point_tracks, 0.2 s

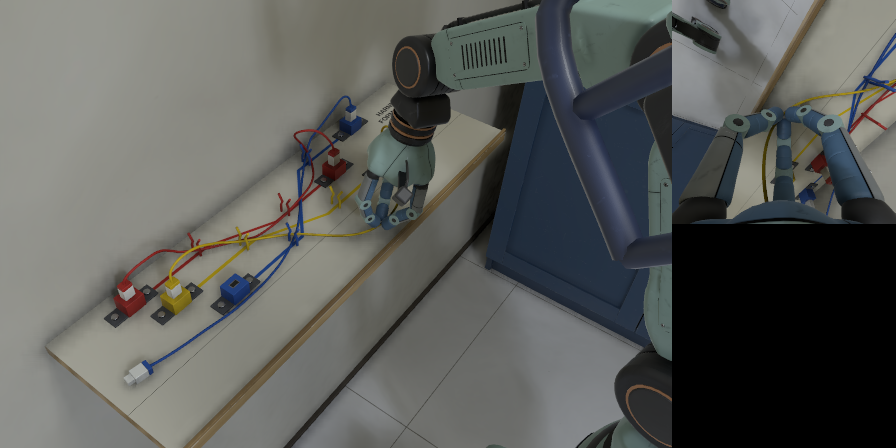R 67 -10 1000, -20 72 66, -81 -50 31, 4, tips 0 -10 147, 9 5 147, -9 5 147. Base. Camera 728, 0 -71 -70
0: (402.9, 150.0, 0.921)
1: (388.1, 220.0, 0.997)
2: (374.3, 211.8, 1.004)
3: (0.000, -0.010, 0.147)
4: (0.009, 0.005, 0.147)
5: (-0.009, 0.005, 0.147)
base: (0.000, 0.000, 0.000)

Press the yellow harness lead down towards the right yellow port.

0: (402.9, 150.0, 0.920)
1: (390.3, 221.4, 0.995)
2: (372.0, 210.4, 1.005)
3: (0.000, -0.016, 0.147)
4: (0.014, 0.008, 0.147)
5: (-0.014, 0.008, 0.147)
